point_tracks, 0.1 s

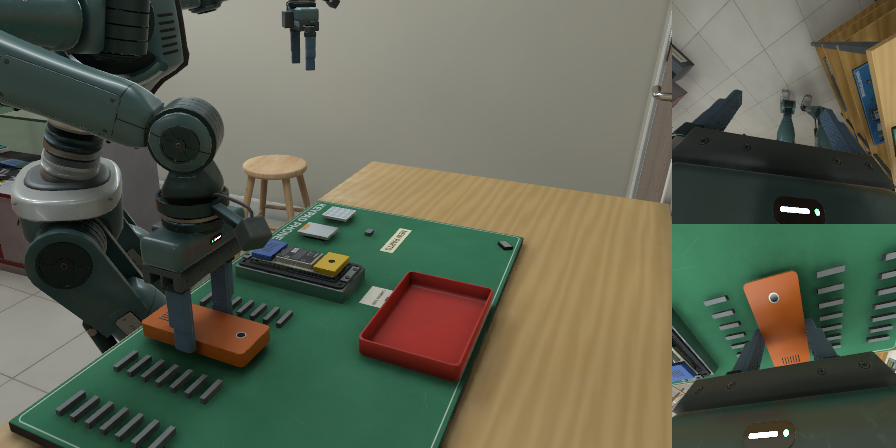R -141 107 614, -1 91 40, -43 36 -83, 55. L -79 -386 1351, -1 92 40, 33 38 -86, 110. Base. Camera 383, 1 -92 -40
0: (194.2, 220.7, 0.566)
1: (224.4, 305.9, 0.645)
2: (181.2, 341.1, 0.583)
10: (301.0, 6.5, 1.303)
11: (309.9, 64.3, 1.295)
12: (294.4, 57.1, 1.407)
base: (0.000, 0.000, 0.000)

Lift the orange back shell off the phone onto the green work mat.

0: (194.9, 227.9, 0.569)
1: (221.4, 314.8, 0.643)
2: (186.1, 344.1, 0.592)
10: (301.0, 6.5, 1.303)
11: (309.9, 64.3, 1.295)
12: (294.4, 57.0, 1.407)
